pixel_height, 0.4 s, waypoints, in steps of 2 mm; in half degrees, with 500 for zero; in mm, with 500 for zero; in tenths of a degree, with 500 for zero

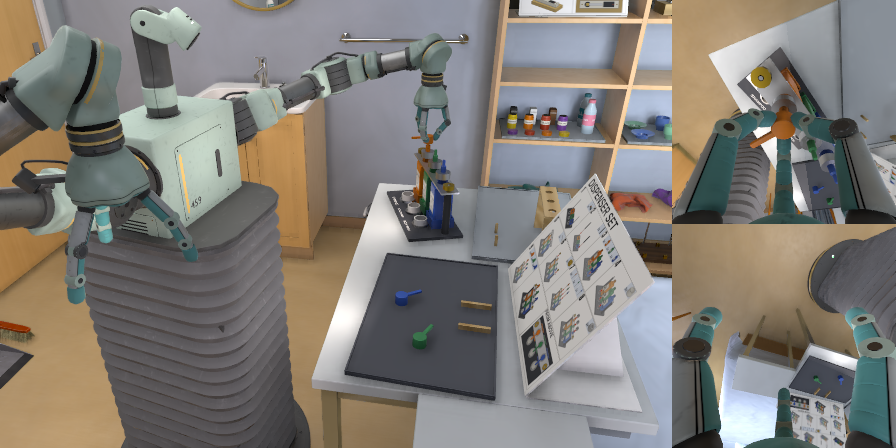R -280 362 600, 0 100 0, 38 0 93, 142, tips 0 -82 147, 71 41 147, -71 41 147. L 256 525 1512, 0 100 0, 100 0 -1, 20, tips 0 17 145, 16 -9 146, -16 -9 145. Base. Camera 1537, -1 47 88, 100 2 0

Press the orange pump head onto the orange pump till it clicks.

R124257588500500500500t500500500 L427141497500500501485t500473483i466520472m532518476 B500500500
